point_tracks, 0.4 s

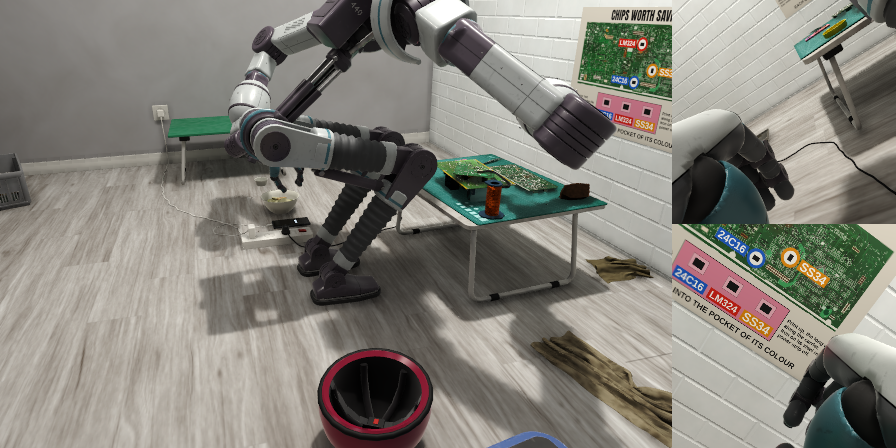R 724 -243 1518, 42 79 45, 87 -49 3, 7, tips 24 39 133, 26 78 135, 9 54 93. L -169 -147 1914, 28 81 51, -85 45 -25, 40, tips 18 -28 153, 30 -88 155, 6 -89 155. Base. Camera 843, -2 -92 -39
0: (569.0, 105.7, 1.465)
1: (573.8, 143.7, 1.518)
2: (581.6, 139.4, 1.519)
3: (0.024, 0.039, 0.133)
4: (0.026, 0.078, 0.135)
5: (0.009, 0.054, 0.093)
10: (279.3, 155.7, 1.853)
11: (283.0, 187.3, 1.906)
12: (297.0, 180.4, 1.921)
13: (0.018, -0.028, 0.153)
14: (0.030, -0.088, 0.155)
15: (0.006, -0.089, 0.155)
base: (0.000, 0.000, 0.000)

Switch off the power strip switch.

0: (568.9, 105.7, 1.465)
1: (573.8, 143.7, 1.518)
2: (581.6, 139.4, 1.519)
4: (0.026, 0.079, 0.135)
5: (0.009, 0.054, 0.092)
10: (273.8, 157.2, 1.835)
11: (277.9, 189.2, 1.888)
12: (292.2, 182.0, 1.903)
13: (0.018, -0.027, 0.153)
15: (0.006, -0.089, 0.154)
